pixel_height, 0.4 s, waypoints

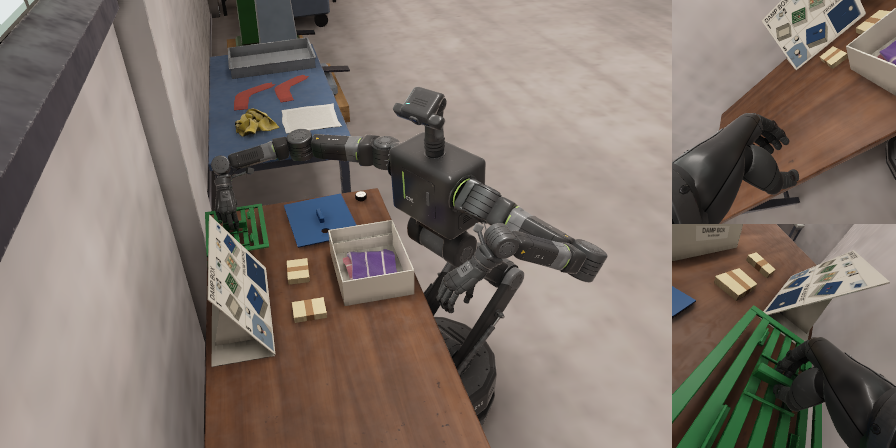R -473 1263 1814, 0 100 0, 14 0 -99, 8, tips 14 34 124, 25 57 126, 6 58 125, -10 41 58, -21 40 53. L 245 1141 1209, 0 100 0, 98 0 19, 40, tips 15 -19 125, 21 -74 125, 4 -75 125, -12 -75 121, -28 -76 109. Base. Camera 1356, -4 58 81, 100 7 0

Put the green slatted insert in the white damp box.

R240206153500511500492t503520493i497489496m499491496r499501498l500501498 L456300215500500500501t500500500m500499500l499500501 B500500500
